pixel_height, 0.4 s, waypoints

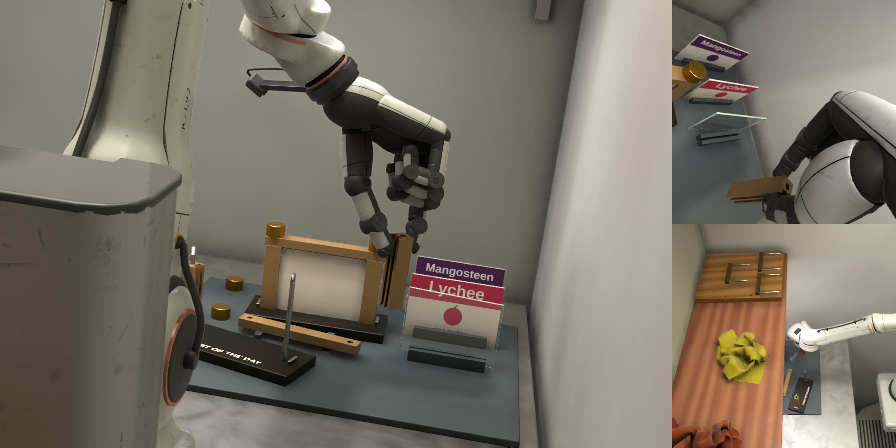R 120 366 1273, 23 94 -27, 86 -6 51, 7, tips 21 45 176, 23 82 178, 9 64 90, -14 60 79, -31 60 72. Base. Camera 563, 3 27 96, 99 -12 0

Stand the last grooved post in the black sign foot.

R358210224498549501493t501510497i501491497m500500500r500500500l501499501 B500500500
